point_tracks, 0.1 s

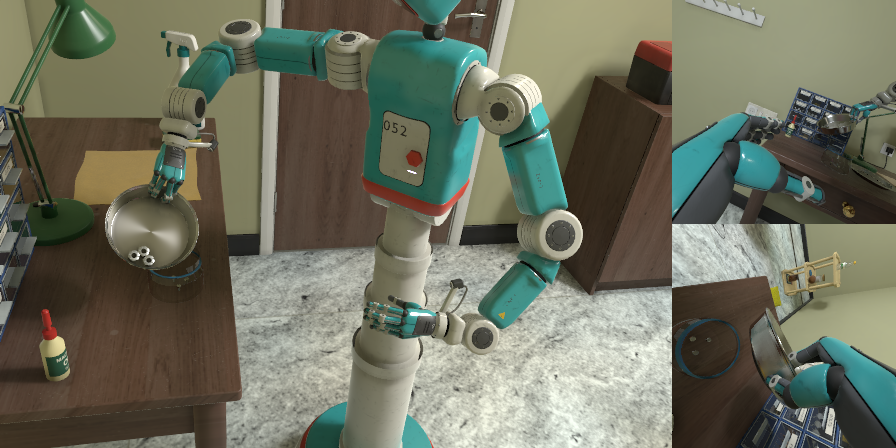R -294 -44 1051, -45 77 45, 26 60 -76, 0, tips 11 25 81, 14 31 82, 5 31 81, -9 28 80, -17 31 72. L 75 129 998, -81 -33 48, 53 -7 85, 63, tips 10 8 81, 14 -69 82, 3 -70 83, -8 -70 80, -19 -69 68. Camera 724, 8 -85 -52
0: (188.1, 139.5, 0.996)
1: (164.2, 194.2, 1.058)
2: (164.8, 200.7, 1.043)
3: (0.011, 0.025, 0.081)
4: (0.014, 0.031, 0.082)
5: (0.005, 0.031, 0.081)
6: (-0.009, 0.028, 0.080)
7: (-0.017, 0.031, 0.072)
10: (446.9, 332.3, 0.941)
11: (392.1, 297.4, 1.033)
12: (368.5, 306.8, 0.963)
13: (0.010, 0.008, 0.081)
14: (0.014, -0.069, 0.082)
15: (0.003, -0.070, 0.083)
16: (-0.008, -0.070, 0.080)
17: (-0.019, -0.069, 0.068)

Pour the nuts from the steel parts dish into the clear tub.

0: (182.7, 125.9, 1.013)
1: (156.3, 178.5, 1.074)
2: (158.5, 185.4, 1.061)
3: (0.010, 0.050, 0.067)
4: (0.011, 0.012, 0.069)
5: (0.004, 0.026, 0.078)
6: (-0.007, 0.025, 0.079)
7: (-0.015, 0.028, 0.071)
10: (447.0, 332.5, 0.941)
11: (392.2, 297.6, 1.033)
12: (368.7, 307.0, 0.963)
